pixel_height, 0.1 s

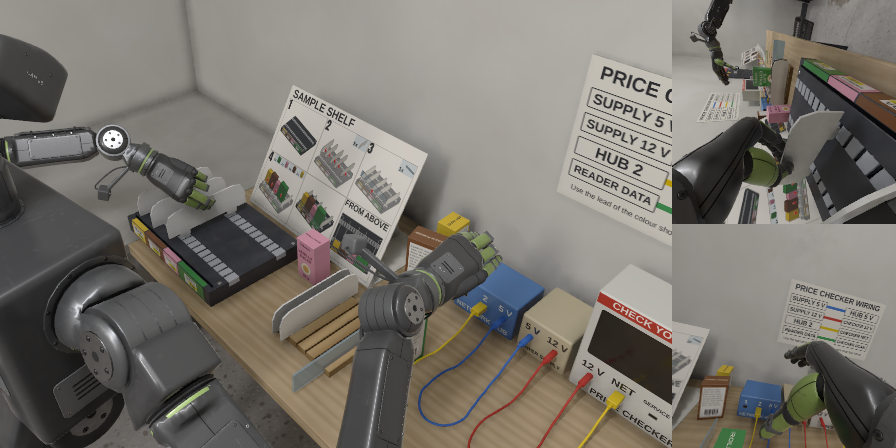R 174 625 718, 19 73 66, 75 -54 38, 96, tips 15 -12 123, 21 106 124, 4 106 125, -13 107 122, -28 104 102. L -280 777 1100, 58 70 43, -63 5 77, 0, tips 15 -39 124, 23 -52 126, 6 -53 125, -10 -43 56, -22 -42 51. Base. Camera 887, 0 61 80, 100 0 0

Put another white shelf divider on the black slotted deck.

R448263263500500500500t500500500r500500500 L206200110499499500500t501487496i499507498m499506497r500501500l500500500 B500500500
